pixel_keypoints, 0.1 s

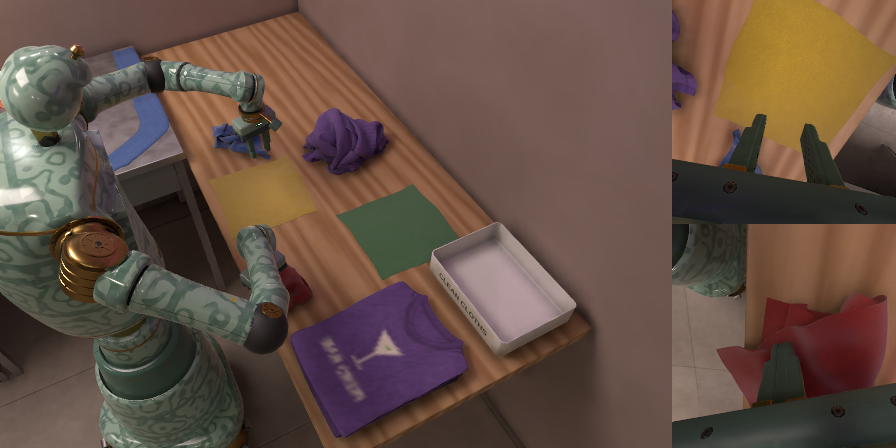R -171 175 1388, 5 64 77, 68 -59 44, 0. L -214 -209 1519, 4 64 77, -79 49 -37, 37. Base. Camera 1984, -3 -64 -77

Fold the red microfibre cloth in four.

R426559500429605499437595501 L417338500 B500500500
